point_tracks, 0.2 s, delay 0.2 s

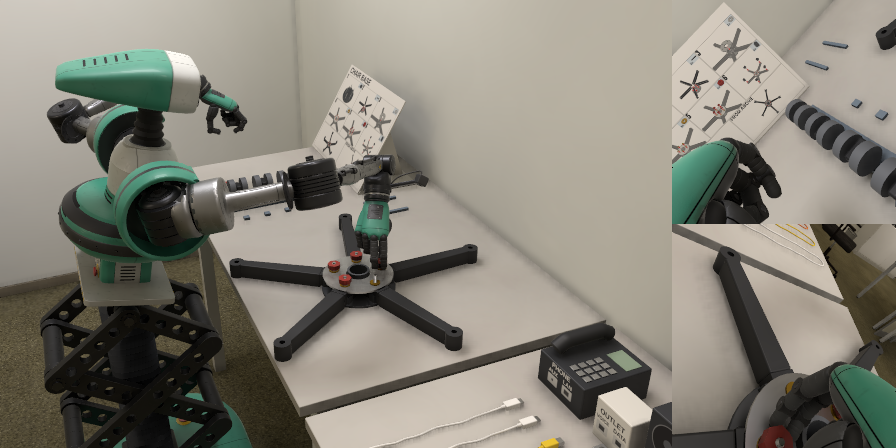R 105 85 1766, 4 88 47, -18 47 -86, 21, tips 14 29 124, 23 67 125, 5 64 124, -10 42 56, -22 41 51. L -312 -258 2184, 4 88 47, -99 9 -8, 21, tips 17 -22 107, 17 -72 108, 7 -44 75, -9 -40 66, -22 -39 60. Base. Camera 954, -3 -89 -46
0: (379.3, 213.6, 1.710)
1: (381.2, 254.9, 1.784)
2: (379.0, 263.9, 1.748)
3: (0.014, 0.029, 0.124)
4: (0.023, 0.067, 0.125)
5: (0.005, 0.064, 0.124)
6: (-0.010, 0.042, 0.056)
7: (-0.022, 0.041, 0.051)
10: (222.0, 93.4, 2.127)
11: (219.4, 134.1, 2.183)
12: (233.7, 132.9, 2.186)
13: (0.017, -0.022, 0.107)
14: (0.017, -0.072, 0.108)
15: (0.007, -0.044, 0.075)
16: (-0.009, -0.040, 0.066)
17: (-0.022, -0.039, 0.060)
base: (0.000, 0.000, 0.000)

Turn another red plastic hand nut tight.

0: (380.4, 214.6, 1.711)
1: (382.1, 255.2, 1.787)
2: (379.6, 265.4, 1.747)
3: (0.014, 0.026, 0.124)
4: (0.024, 0.070, 0.125)
5: (0.005, 0.067, 0.124)
7: (-0.021, 0.041, 0.052)
10: (222.4, 93.4, 2.127)
11: (219.8, 134.1, 2.183)
12: (234.1, 132.9, 2.186)
13: (0.016, -0.022, 0.107)
14: (0.017, -0.071, 0.108)
15: (0.006, -0.044, 0.075)
16: (-0.010, -0.040, 0.065)
17: (-0.021, -0.039, 0.059)
